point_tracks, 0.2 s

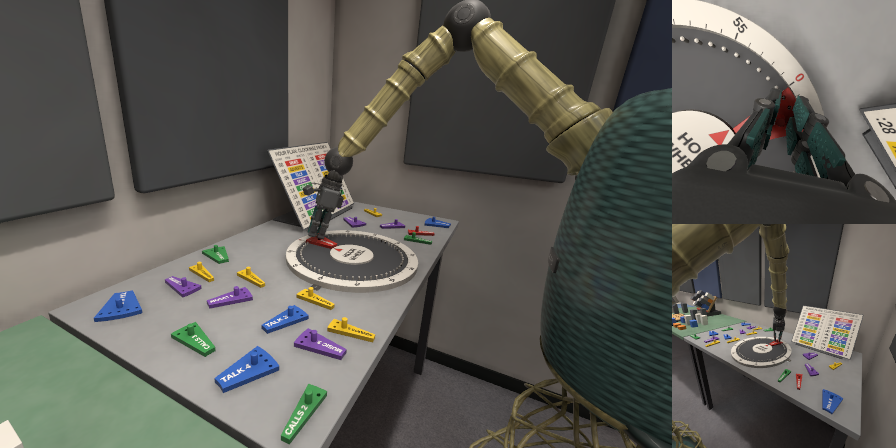R -61 22 1063, -30 92 26, -17 -32 93, 19. Camera 417, 5 -94 -33
0: (326.9, 194.7, 1.031)
1: (316.6, 231.8, 1.045)
2: (315.2, 227.7, 1.081)

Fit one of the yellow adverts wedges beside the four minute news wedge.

0: (327.2, 193.5, 1.029)
1: (316.9, 231.0, 1.040)
2: (315.3, 226.2, 1.083)
